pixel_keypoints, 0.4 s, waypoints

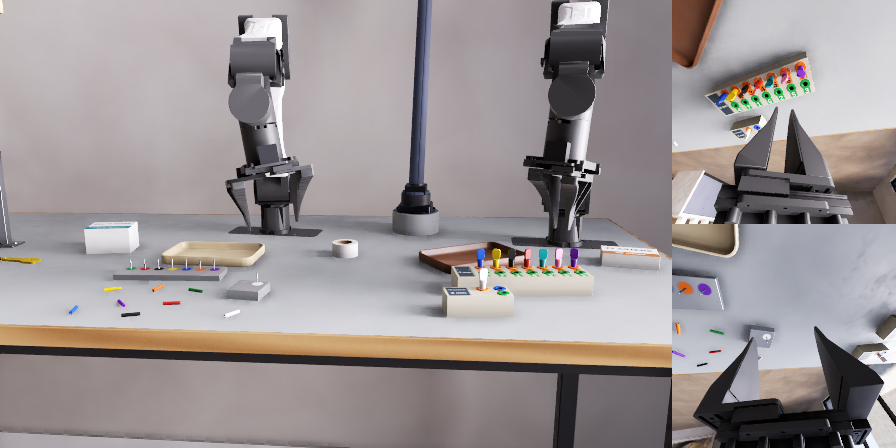R -102 -8 1002, 18 98 7, 96 -19 23, 75. L 339 -3 930, -11 99 10, 82 14 -55, 16. Camera 306, -1 -98 -21

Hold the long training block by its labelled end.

R459406491464524464510495498 L721379527714497519694490528
